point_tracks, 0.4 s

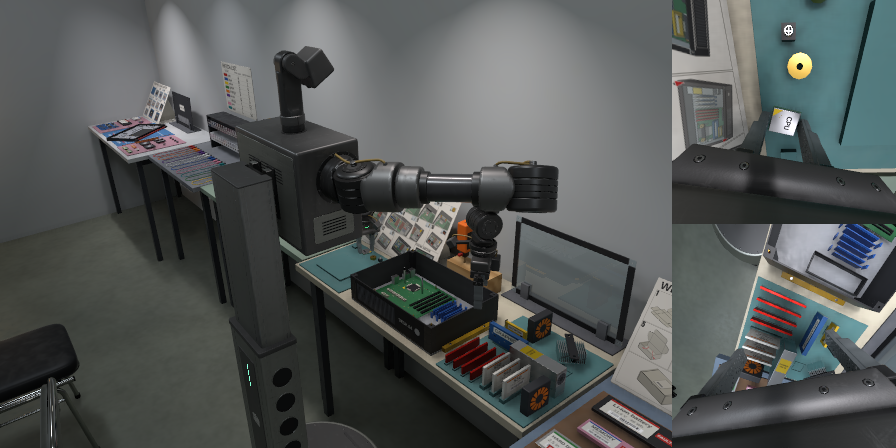R 388 183 1507, 7 91 42, 34 -41 84, 110. L 119 99 2237, 7 91 42, -94 20 -28, 41. Base. Camera 1054, -7 -91 -42
0: (481.7, 251.8, 1.457)
1: (476.7, 304.4, 1.452)
2: (482.9, 279.3, 1.562)
10: (363.5, 220.6, 2.187)
11: (357.9, 249.6, 2.229)
12: (371.9, 246.3, 2.246)
base: (0.000, 0.000, 0.000)

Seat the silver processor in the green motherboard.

0: (481.7, 251.7, 1.457)
1: (476.7, 304.4, 1.452)
2: (482.9, 279.4, 1.562)
10: (363.3, 220.7, 2.187)
11: (362.4, 248.6, 2.234)
12: (367.1, 247.5, 2.240)
